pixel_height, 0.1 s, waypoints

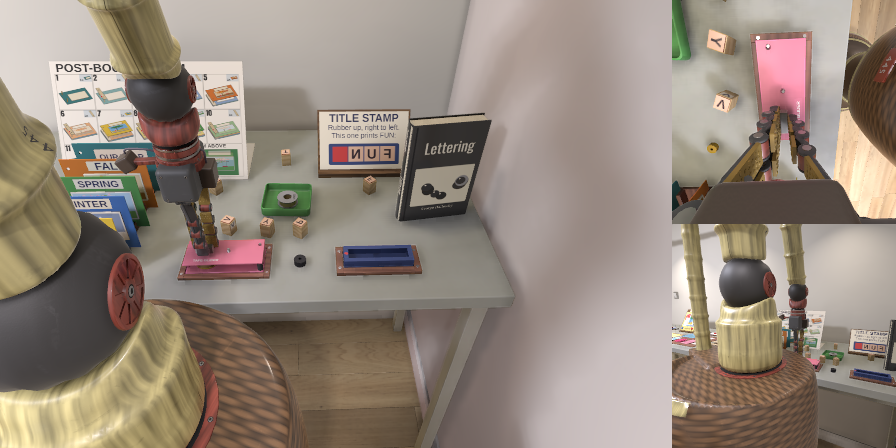R -223 515 531, 0 100 0, 5 0 -100, 9. Base. Camera 567, 1 66 75, 100 -2 0

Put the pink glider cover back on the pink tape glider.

R202242051500500500513 B500501500
